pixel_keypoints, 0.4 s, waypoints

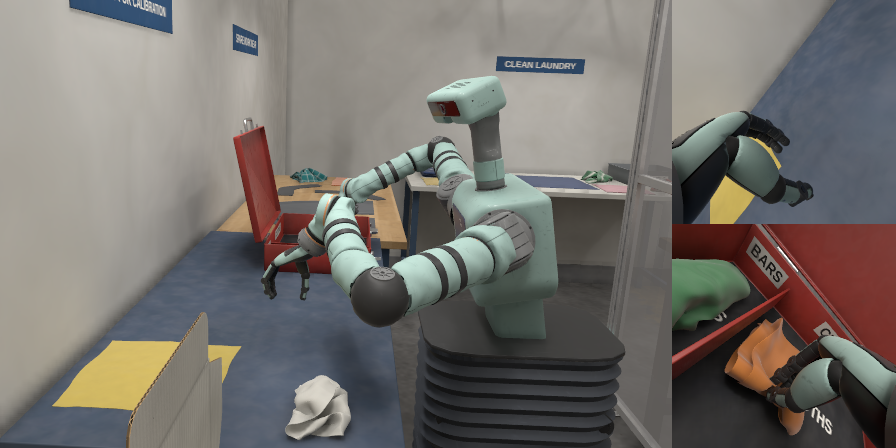R -45 68 1891, -3 97 22, -100 -4 2, 0, tips 13 30 105, 19 41 105, 3 43 105. L -100 144 1259, -3 97 22, 98 7 -16, 50, tips 13 -8 105, 18 -70 105, 3 -71 105. Base. Camera 528, 4 -97 -23

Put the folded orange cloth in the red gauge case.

R486475500490531500479531500t500493499i499514501m500514501 L452519500466604501436600500t500500500m500500500 B500501500
